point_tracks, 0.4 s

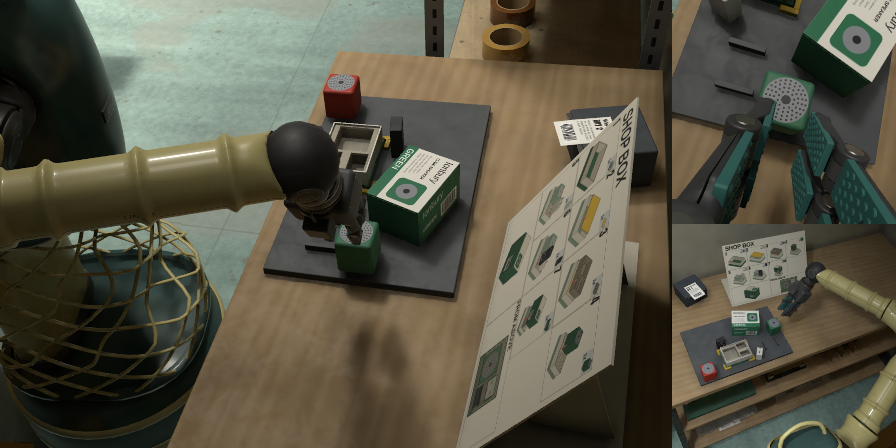R 10 -3 1105, 21 28 94, 96 11 -25, 25. Camera 928, -10 -70 -71
0: (322.2, 193.1, 0.992)
1: (326.7, 219.1, 1.110)
2: (358.6, 222.8, 1.099)

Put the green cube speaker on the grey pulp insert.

0: (324.9, 192.7, 1.004)
1: (315.0, 216.8, 1.128)
2: (375.0, 223.8, 1.106)
